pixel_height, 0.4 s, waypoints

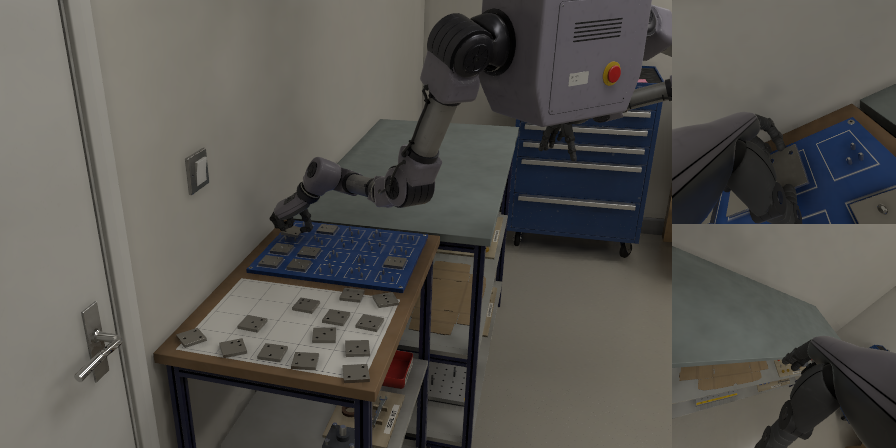R 634 613 1913, 0 100 0, -47 0 88, 96, tips 15 -12 123, 26 105 124, 5 106 125, -16 106 122, -40 102 103. L -139 776 1741, 5 99 15, 99 -2 -16, 28, tips 15 -17 109, 23 -75 109, 5 -45 63, -12 -43 56, -28 -40 51. Base. Camera 809, -1 40 92, 100 2 0

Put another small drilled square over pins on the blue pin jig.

R557151196 L291232030494500489485t501493498i500508498m500500500r500501501l500500500
